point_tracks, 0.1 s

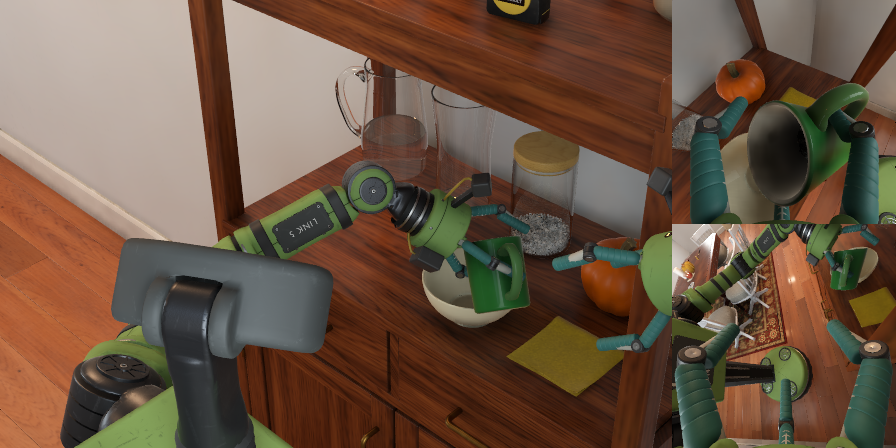R 268 71 1185, -64 21 74, 58 -49 65, 102. L 242 53 1533, 87 45 21, 7 32 -95, 90. Camera 1080, -4 -82 -57
0: (687.7, 269.4, 1.097)
1: (562.5, 321.1, 1.146)
2: (612.9, 260.3, 1.225)
10: (437.1, 222.7, 1.508)
11: (520.6, 276.5, 1.481)
12: (502.9, 248.3, 1.585)

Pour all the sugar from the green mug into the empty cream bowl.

0: (687.5, 269.5, 1.096)
1: (562.1, 321.2, 1.145)
2: (612.6, 260.3, 1.224)
10: (436.5, 222.3, 1.507)
11: (519.3, 274.9, 1.485)
12: (503.1, 249.1, 1.580)
